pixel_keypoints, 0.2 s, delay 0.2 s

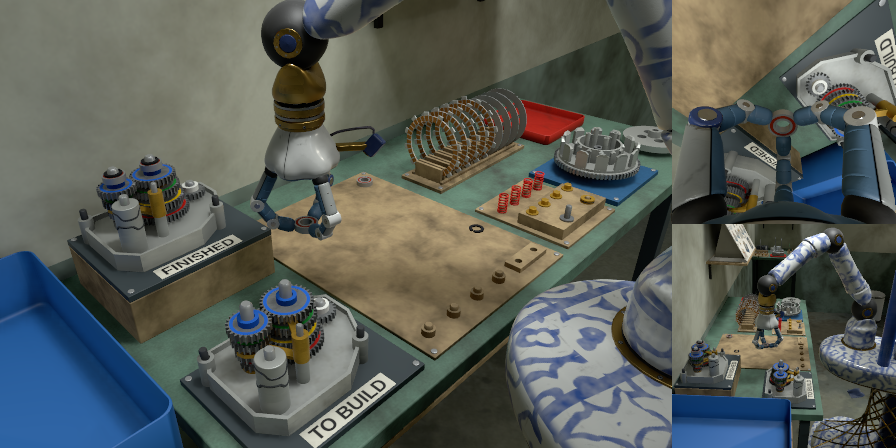R -39 7 777, 2 85 52, -42 48 -77, 27, tips 0 -22 132, 18 10 132, -19 10 132. Base. Camera 528, -3 -86 -51

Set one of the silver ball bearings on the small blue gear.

R427421379441547384430568393t500503498i494497497m505497497 B500500500
